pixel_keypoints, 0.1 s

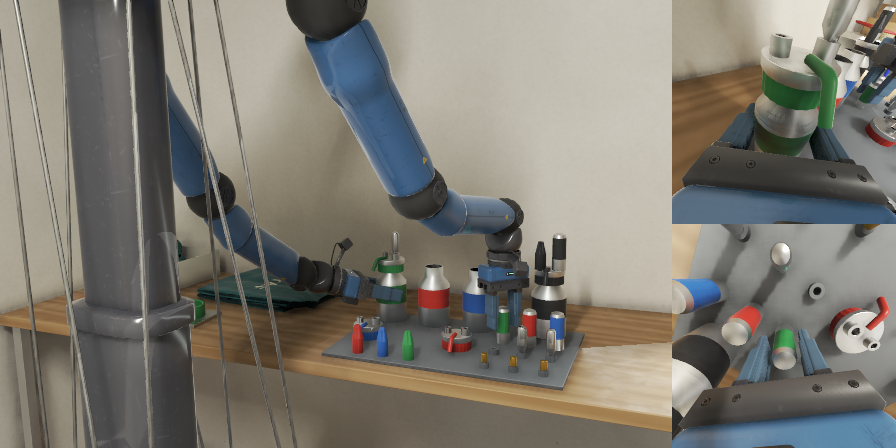R 350 204 1444, 3 99 16, -95 8 -32, 40. L 132 158 1630, 95 20 23, 21 14 -97, 71. Base. Camera 1338, -3 -99 -16

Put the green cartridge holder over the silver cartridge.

R665563500677644500652649500 L507585500559604503550591497 B500500500
